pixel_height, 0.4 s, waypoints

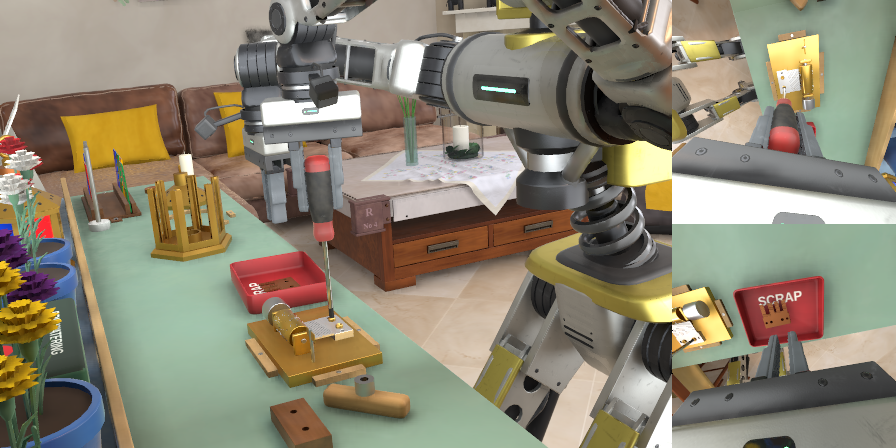R -109 270 1057, 0 100 0, -37 0 93, 13. L -36 210 870, 0 100 0, -100 0 2, 29. Base. Camera 388, -2 27 96, 100 9 0

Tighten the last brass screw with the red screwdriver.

R275212117 L321202173500575501490 B500500500
